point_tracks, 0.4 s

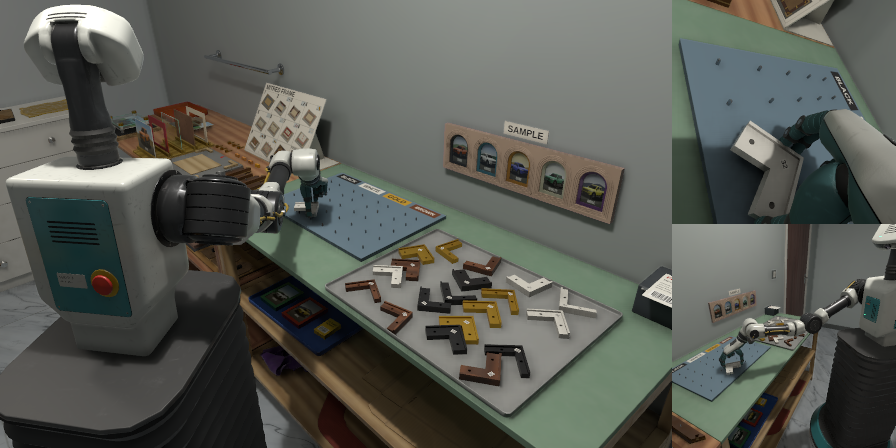R -78 -53 1604, 6 87 49, 9 -50 86, 69, tips 15 6 124, 24 90 125, 6 89 125, -10 43 56, -22 42 51. Base. Camera 754, -6 -88 -47
0: (307.0, 171.0, 1.545)
1: (308.2, 212.9, 1.566)
2: (311.9, 199.7, 1.643)
3: (0.015, 0.006, 0.124)
4: (0.024, 0.090, 0.125)
5: (0.006, 0.089, 0.125)
6: (-0.010, 0.043, 0.056)
7: (-0.022, 0.042, 0.051)
base: (0.000, 0.000, 0.000)

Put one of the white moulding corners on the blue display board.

0: (307.1, 175.1, 1.551)
1: (308.7, 215.7, 1.578)
2: (311.7, 204.5, 1.642)
3: (0.017, 0.042, 0.118)
4: (0.023, 0.071, 0.125)
5: (0.006, 0.072, 0.122)
6: (-0.010, 0.043, 0.055)
base: (0.000, 0.000, 0.001)
